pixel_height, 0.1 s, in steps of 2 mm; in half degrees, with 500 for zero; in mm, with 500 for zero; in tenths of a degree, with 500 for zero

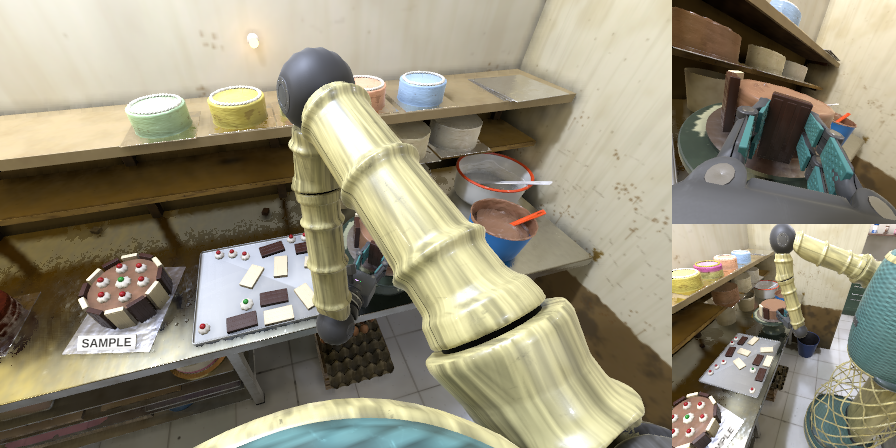R 110 617 526, 48 -1 88, 88 0 -48, 46. Base. Camera 1641, 0 69 73, 100 0 0

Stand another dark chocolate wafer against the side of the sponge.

R375255511500500500494 B500500500
